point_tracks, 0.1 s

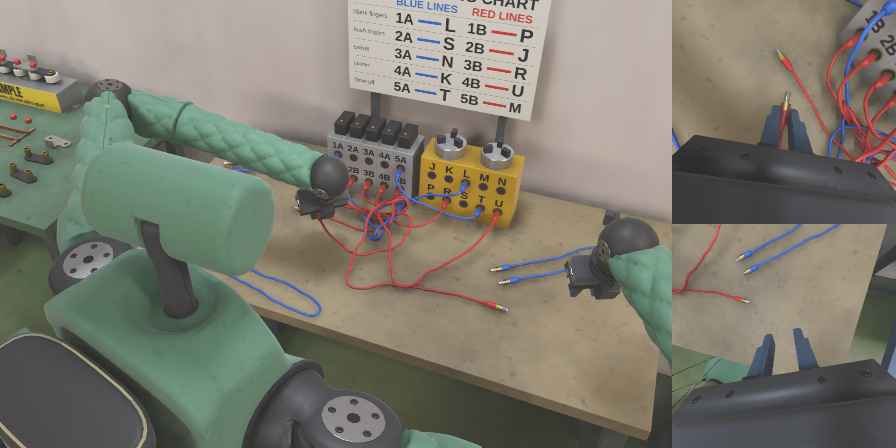R 455 120 1223, 2 42 91, 100 -4 0, 27. L -43 -26 1580, -13 34 93, 95 -23 21, 12. Base. Camera 1076, -3 -76 -65
0: (606.9, 265.0, 1.114)
1: (570.8, 289.2, 1.223)
2: (596.6, 288.0, 1.223)
10: (322.6, 192.7, 1.468)
11: (323.4, 210.5, 1.583)
12: (310.3, 213.6, 1.576)
base: (0.000, 0.000, 0.000)

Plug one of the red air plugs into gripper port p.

0: (606.8, 265.3, 1.114)
1: (570.7, 289.4, 1.223)
2: (596.5, 288.3, 1.223)
10: (330.1, 205.4, 1.422)
11: (334.9, 222.9, 1.536)
12: (326.2, 223.5, 1.536)
